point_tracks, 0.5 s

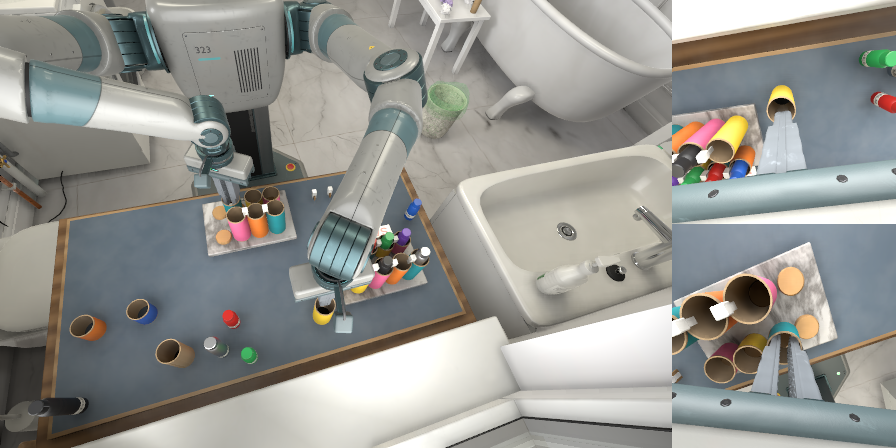R -258 -60 798, -11 47 88, -97 -25 2, 11. L -23 149 643, -11 46 88, -96 19 -22, 0. Base. Camera 778, 11 -47 -88
0: (221.2, 169.2, 0.692)
1: (237.0, 200.6, 0.797)
2: (225.0, 197.4, 0.798)
10: (329.1, 278.8, 0.537)
11: (318.5, 298.6, 0.641)
12: (328.1, 296.1, 0.645)
base: (0.000, 0.000, 0.000)

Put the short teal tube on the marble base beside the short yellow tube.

0: (221.4, 169.1, 0.692)
1: (238.3, 200.8, 0.797)
2: (223.9, 197.0, 0.798)
10: (330.2, 282.2, 0.543)
11: (319.6, 301.8, 0.645)
12: (329.2, 299.3, 0.650)
